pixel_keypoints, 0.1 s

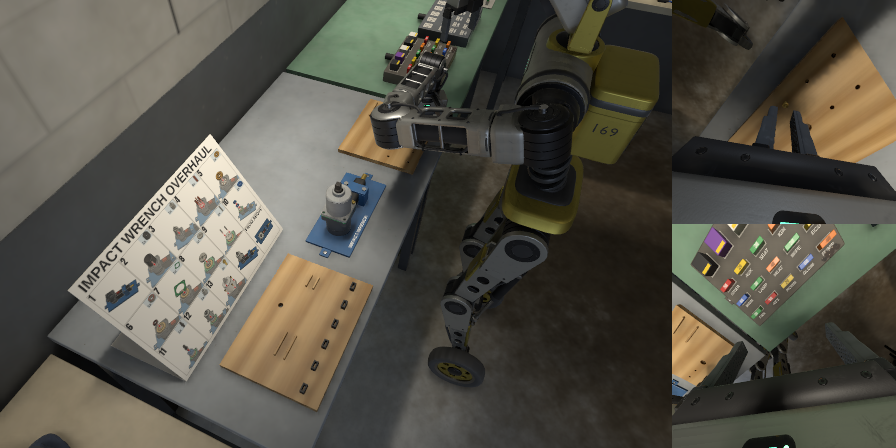R 376 -594 1383, 0 62 79, 81 -46 36, 110. L 242 -270 1301, 0 62 79, -99 8 -6, 19. Base. Camera 911, 0 -62 -79

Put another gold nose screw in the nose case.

R629153500 L587315510575366509586365509 B500500500
